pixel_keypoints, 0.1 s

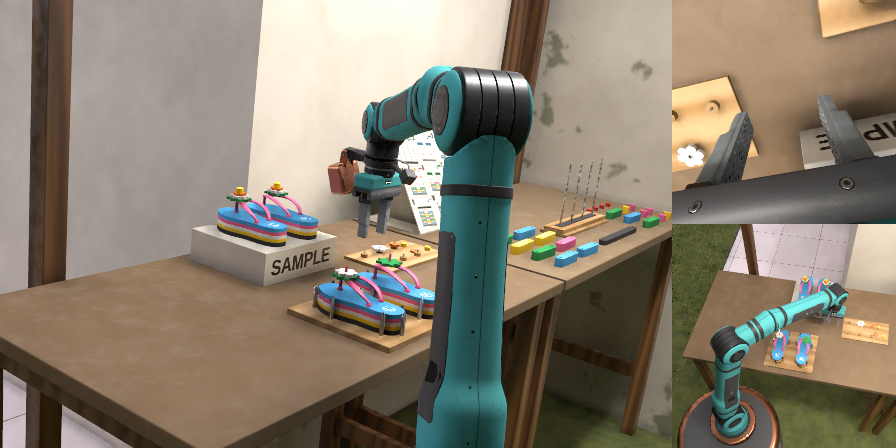R 76 12 1697, -11 96 24, -61 13 -78, 57. Camera 526, 11 -96 -25

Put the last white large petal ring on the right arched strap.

R546428538548503537528511538
